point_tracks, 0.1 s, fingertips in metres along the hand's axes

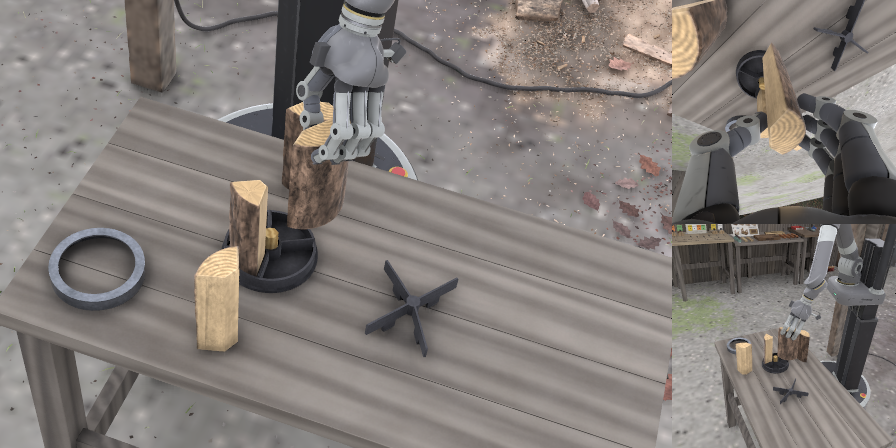R -16 -123 1589, -27 85 45, 58 52 -63, 42, tips 0 -32 175, 30 25 178, 0 33 178, -30 28 178. Camera 1369, 8 -65 -75
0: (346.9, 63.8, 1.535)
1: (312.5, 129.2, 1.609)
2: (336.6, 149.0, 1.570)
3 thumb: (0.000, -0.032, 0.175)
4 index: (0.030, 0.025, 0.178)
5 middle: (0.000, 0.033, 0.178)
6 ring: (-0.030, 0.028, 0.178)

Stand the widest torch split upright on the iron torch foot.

0: (336.4, 85.2, 1.521)
1: (307.1, 155.0, 1.587)
2: (328.4, 169.1, 1.559)
3 thumb: (0.000, -0.004, 0.165)
4 index: (0.030, 0.010, 0.173)
5 middle: (0.000, 0.019, 0.175)
6 ring: (-0.030, 0.013, 0.174)
